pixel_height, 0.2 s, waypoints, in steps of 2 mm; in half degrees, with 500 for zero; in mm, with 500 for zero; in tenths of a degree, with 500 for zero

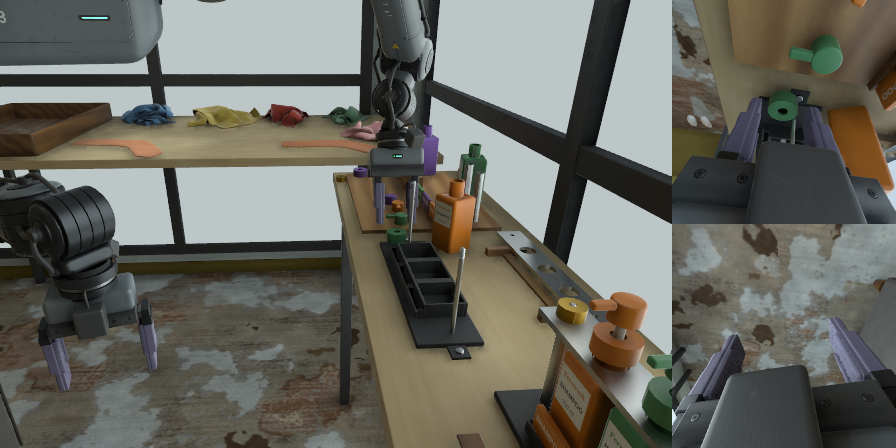R -297 413 471, 0 100 0, -93 0 -37, 94. L 111 317 760, 3 94 -34, 100 0 7, 48. Base. Camera 1163, 0 40 92, 100 -1 0

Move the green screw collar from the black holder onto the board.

R108365375 L395227414500500500500 B500500500
